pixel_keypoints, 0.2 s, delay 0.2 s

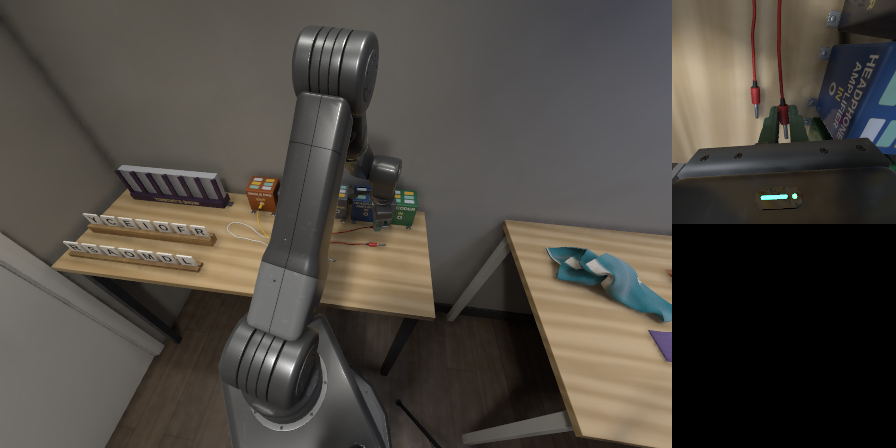R 133 4 885, 0 64 77, -7 -77 64, 12. Camera 721, 0 -66 -75

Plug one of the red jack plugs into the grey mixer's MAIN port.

R522450488521493493518488483
